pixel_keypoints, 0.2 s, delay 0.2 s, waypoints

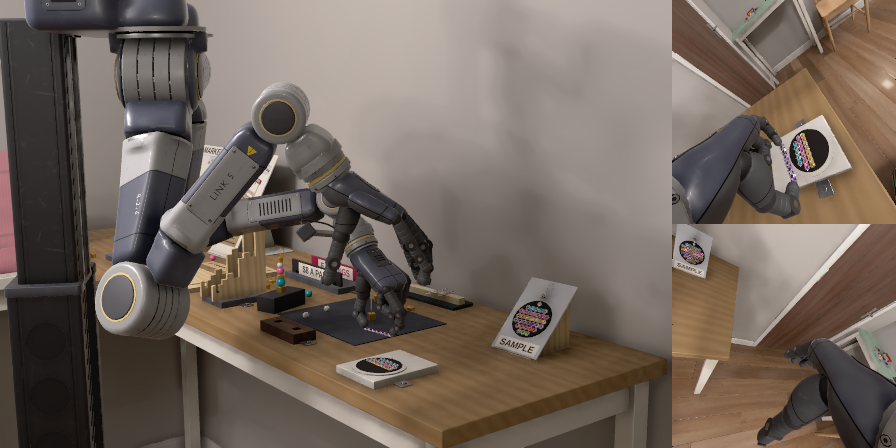R 49 64 1185, 1 98 18, 99 -3 10, 96, tips 15 -12 123, 21 106 124, 4 106 125, -13 107 122, -28 104 102. L 73 179 1584, 1 98 18, -68 -13 73, 36, tips 15 -12 114, 15 -82 114, 6 -44 63, -10 -42 56, -22 -42 51. Base. Camera 528, -2 -98 -18

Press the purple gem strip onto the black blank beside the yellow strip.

R537433500492576500582571500 L534590477528691475542700479t500493499i500506499m500500500r500500500l501501501 B500500500
